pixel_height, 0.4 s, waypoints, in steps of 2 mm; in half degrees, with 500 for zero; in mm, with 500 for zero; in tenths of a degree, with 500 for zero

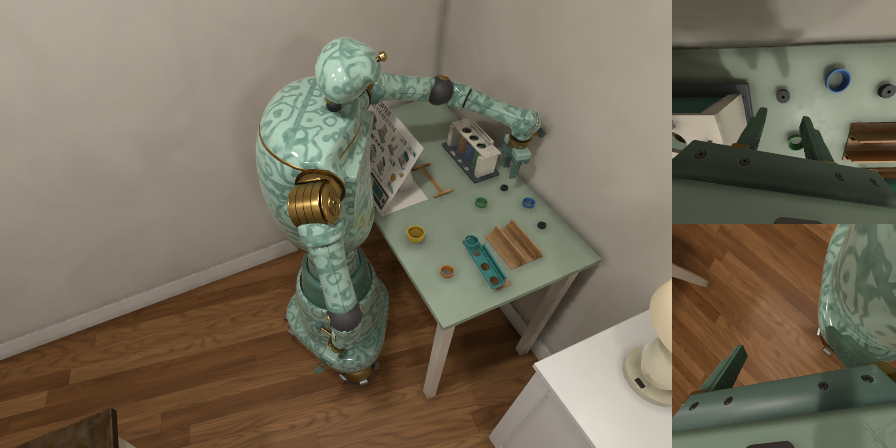R -158 1476 618, -41 91 3, 40 15 91, 110. L 528 1092 1121, -1 100 1, 12 1 -99, 47. Base. Camera 1956, -6 77 64, 100 8 0

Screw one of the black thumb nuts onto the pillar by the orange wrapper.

R324356240 L503186387499483499500 B500500500
